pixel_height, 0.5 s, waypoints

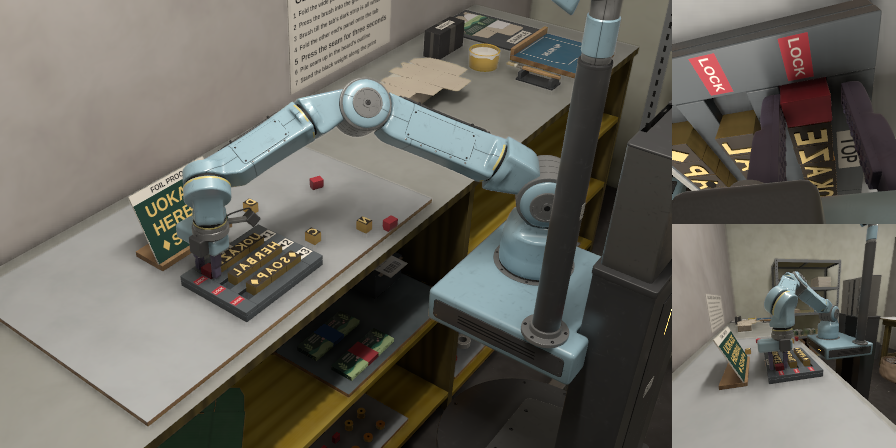R -236 1013 1289, -1 100 -1, -78 0 63, 34. Camera 1064, 0 57 82, 100 0 0

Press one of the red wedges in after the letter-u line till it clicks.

R214263067501500499498
